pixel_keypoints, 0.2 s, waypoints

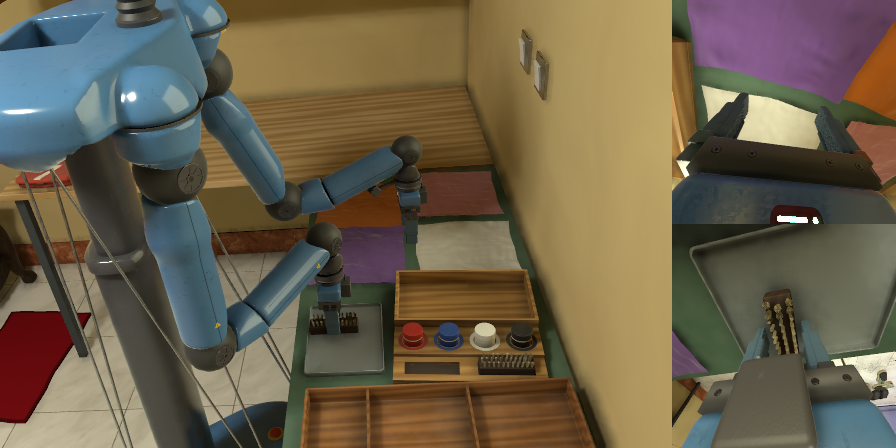R -5 220 1486, 9 84 54, -2 54 -84, 48. L 190 10 1705, 9 84 54, -4 -54 84, 94. Base. Camera 1798, -9 -84 -54

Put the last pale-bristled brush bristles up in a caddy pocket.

R492580500497633494496652507
